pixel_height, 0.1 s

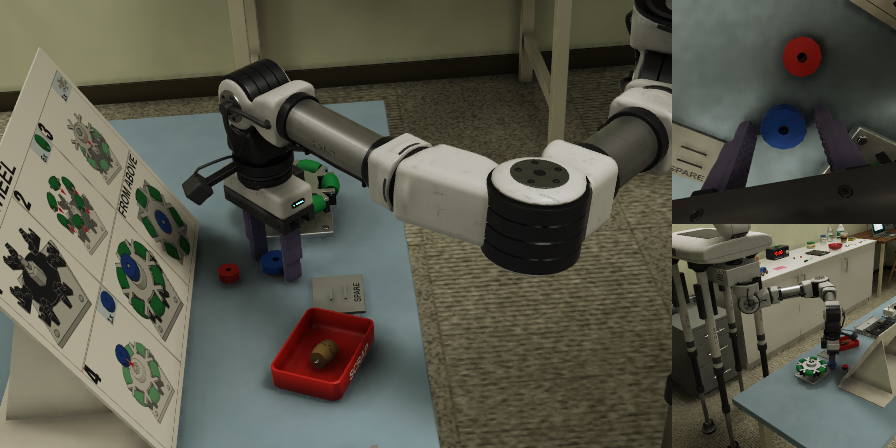R -123 795 1085, 0 100 0, -67 0 74, 53. Base. Camera 810, -4 57 82, 100 6 0

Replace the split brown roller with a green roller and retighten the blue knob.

R275258015500500500460 B500500500
